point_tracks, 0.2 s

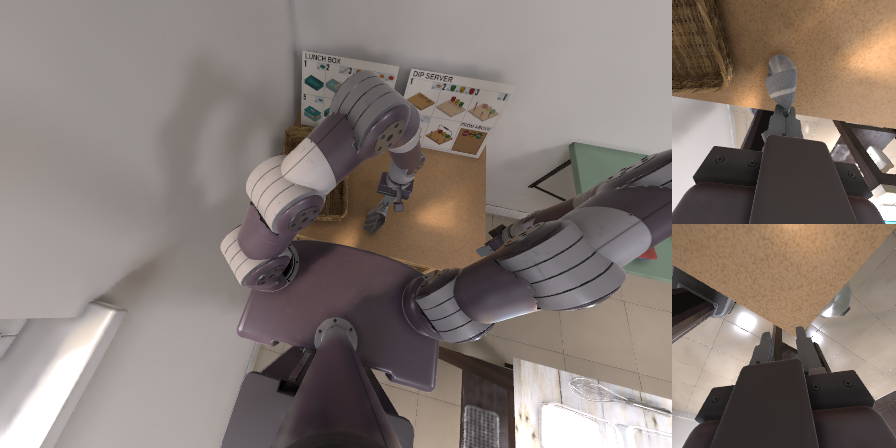R 504 83 750, 1 36 93, 86 -48 17, 34. L 175 -79 759, -1 37 93, 96 25 -9, 4. Base. Camera 1693, 0 -36 -93
0: (511.3, 237.2, 0.638)
1: (479.4, 252.0, 0.746)
2: (491.4, 243.9, 0.755)
10: (396.1, 180.7, 0.648)
11: (390.1, 200.7, 0.758)
12: (383.2, 199.0, 0.760)
base: (0.000, 0.000, 0.000)

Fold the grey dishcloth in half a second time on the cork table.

0: (511.3, 237.3, 0.638)
1: (479.3, 252.0, 0.746)
2: (491.3, 243.9, 0.755)
10: (407.4, 189.7, 0.671)
11: (400.2, 207.7, 0.782)
12: (393.9, 206.2, 0.784)
